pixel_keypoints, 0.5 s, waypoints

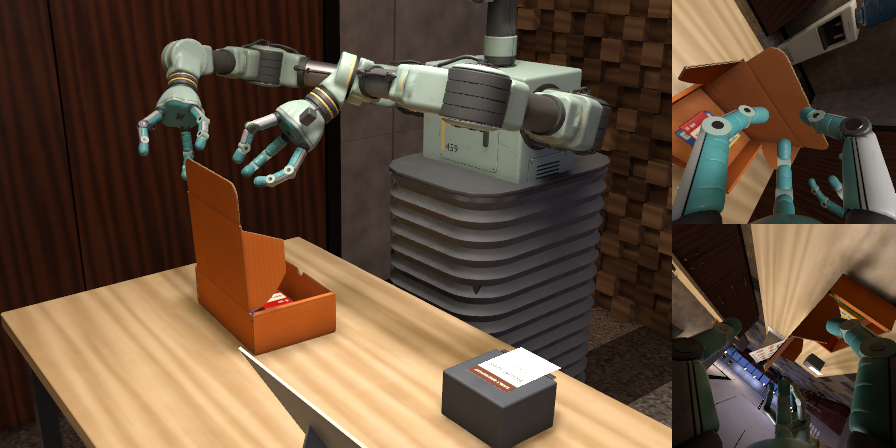R -302 -130 1478, 3 87 -49, 92 16 35, 106, tips 0 -61 146, 53 30 147, -53 30 147. L -145 -93 1318, -73 67 -15, -48 -65 -59, 42, tips 0 29 146, 25 -14 146, -25 -14 146. Base. Camera 657, -1 -94 -34

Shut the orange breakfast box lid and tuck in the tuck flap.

R345322500306386499374406501t500499501i500500500m500500500 L441360483377410482397449482t500500500i500500500m500500500 B500500500
